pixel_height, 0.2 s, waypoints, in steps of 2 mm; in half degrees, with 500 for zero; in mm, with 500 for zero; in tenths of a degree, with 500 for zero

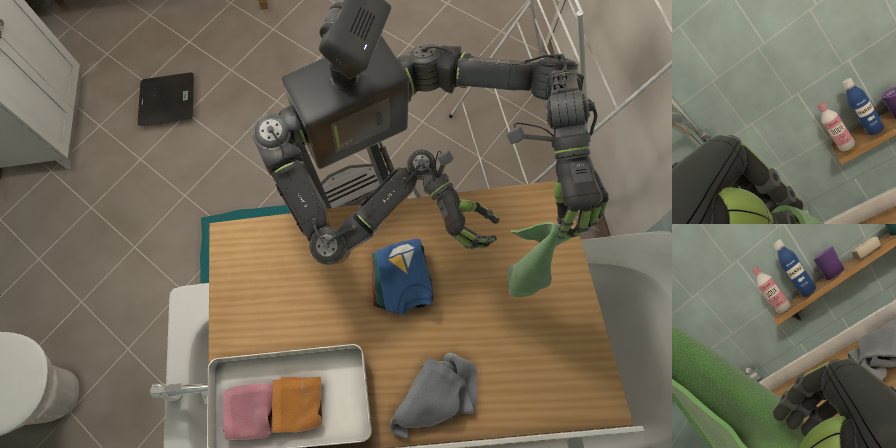R 235 1163 445, 92 29 -27, -28 0 -96, 32, tips 15 23 124, 21 70 125, 4 71 125, -12 71 121, -27 73 109. L 332 973 366, -1 87 -49, -16 48 86, 0, tips 14 -41 125, 22 -53 126, 4 -50 126, -13 -47 122, -28 -49 109. Base. Camera 2248, -10 92 38, 99 11 0

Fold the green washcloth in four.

R490228542500498501499t500500500i500500500m500500500r500500500l500501500 L564228637500500500500t506459477i496526488m501512494r500500500l500500500 B500500500
